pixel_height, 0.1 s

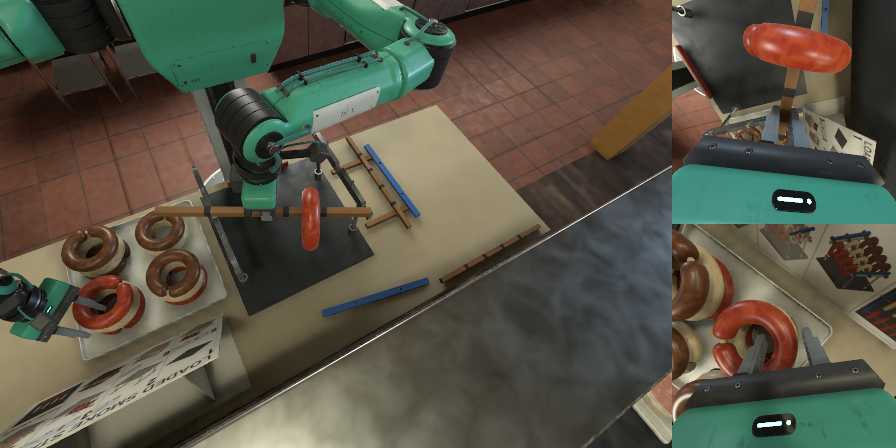R -488 776 156, 35 93 -2, -27 8 -96, 50. L -89 523 308, -2 100 0, 5 0 -100, 13. Base. Camera 864, 6 88 48, 100 -7 0

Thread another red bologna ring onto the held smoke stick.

R091320085 L266209341500500499487 B500500500
